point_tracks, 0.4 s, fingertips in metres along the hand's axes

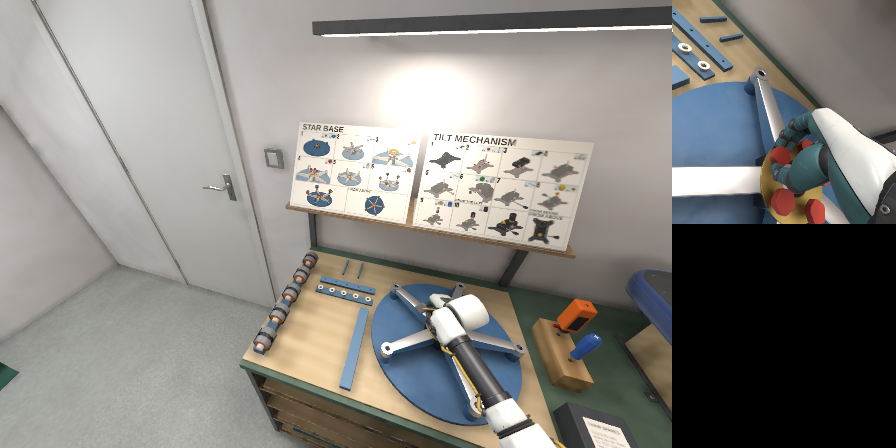R 315 313 771, -1 82 58, 11 -57 81, 21, tips 15 30 124, 24 66 125, 6 67 125, -10 43 56, -22 42 50. Base. Head -13 35. Camera 817, 0 -82 -58
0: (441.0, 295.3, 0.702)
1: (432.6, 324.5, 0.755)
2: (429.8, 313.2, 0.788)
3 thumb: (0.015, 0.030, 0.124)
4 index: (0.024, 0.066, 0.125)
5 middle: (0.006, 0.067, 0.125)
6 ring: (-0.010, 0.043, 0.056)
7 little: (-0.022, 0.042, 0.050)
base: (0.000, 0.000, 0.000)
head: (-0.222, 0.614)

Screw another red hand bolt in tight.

0: (440.9, 295.1, 0.702)
1: (428.9, 320.2, 0.767)
2: (433.9, 316.7, 0.777)
3 thumb: (0.018, 0.053, 0.116)
4 index: (0.023, 0.054, 0.122)
5 middle: (0.005, 0.054, 0.120)
7 little: (-0.022, 0.042, 0.051)
